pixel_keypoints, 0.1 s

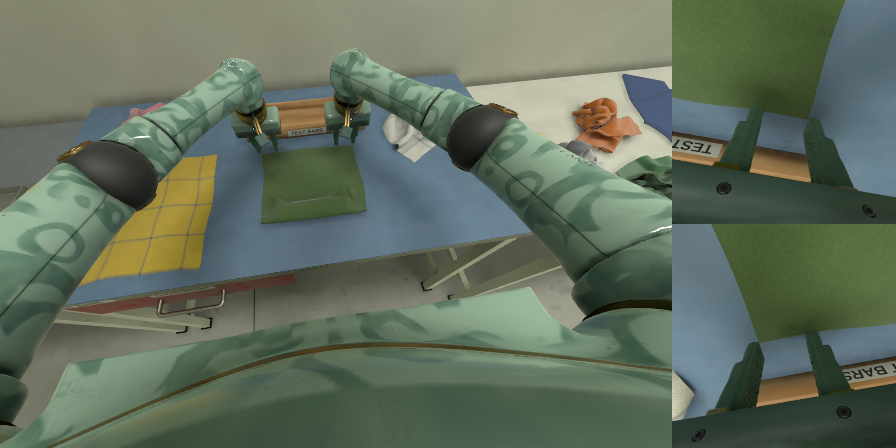R 25 -250 658, -3 28 96, -99 15 -7, 39. L -198 -222 646, -3 29 96, -99 13 -7, 39. Base. Camera 1366, 0 -47 -88

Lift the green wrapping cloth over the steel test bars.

R510329519516372516498376516 L419341519421387516442384516 B500500500
